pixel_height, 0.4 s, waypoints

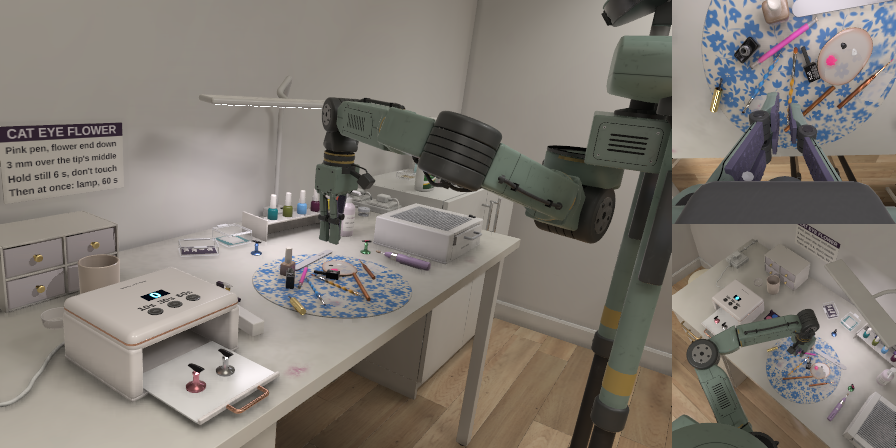R 22 334 1074, 0 100 -1, 61 0 80, 10. Base. Camera 458, 2 28 96, 100 -9 0

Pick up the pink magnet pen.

R325231120500421500500 B500500500
